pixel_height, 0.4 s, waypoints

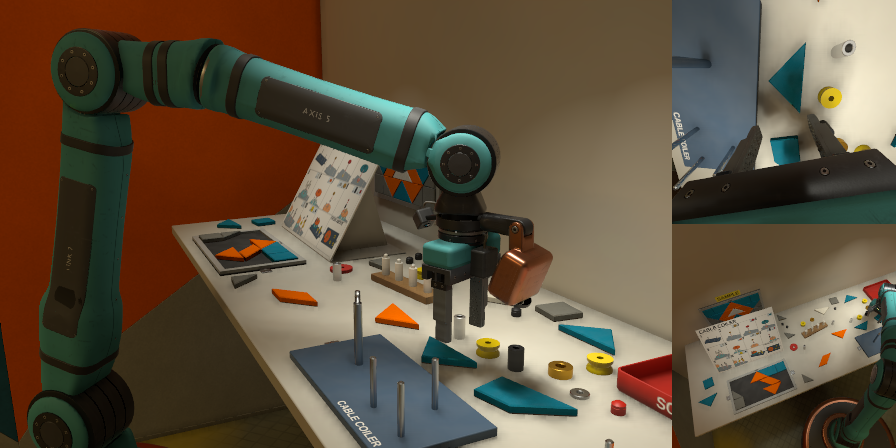R 160 317 784, 0 100 1, 74 0 67, 64. Camera 389, -1 22 98, 100 3 0

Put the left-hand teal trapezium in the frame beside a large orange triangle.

R513366047499513500500
